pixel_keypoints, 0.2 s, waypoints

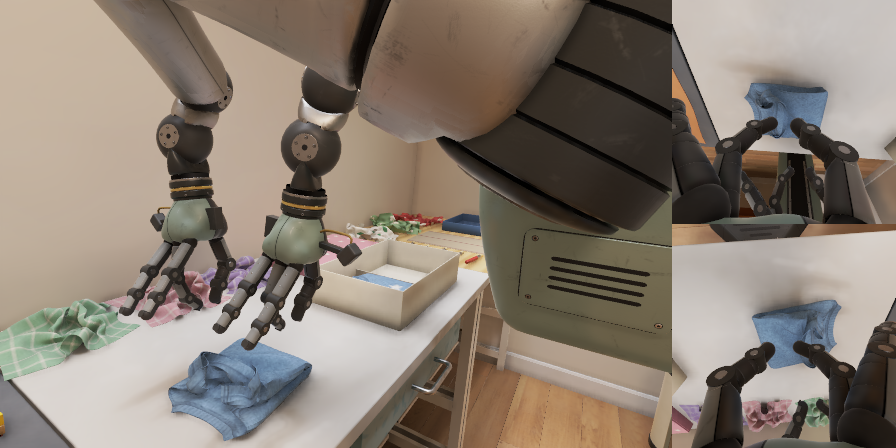R -66 128 526, -15 96 22, -54 11 -83, 20, tips 0 -20 145, 23 100 132, 0 18 146, -23 103 129. L -196 109 561, 9 99 9, 55 -12 83, 14, tips 0 17 145, 23 -103 129, 0 -15 147, -23 -103 129. Base. Camera 352, 5 -98 -19

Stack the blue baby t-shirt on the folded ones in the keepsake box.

R478512543476621545457636536t500496500i500503497m500504500r500499500 L373514477395628485371642469t500505500i500501501m500495500r500501500 B500500500
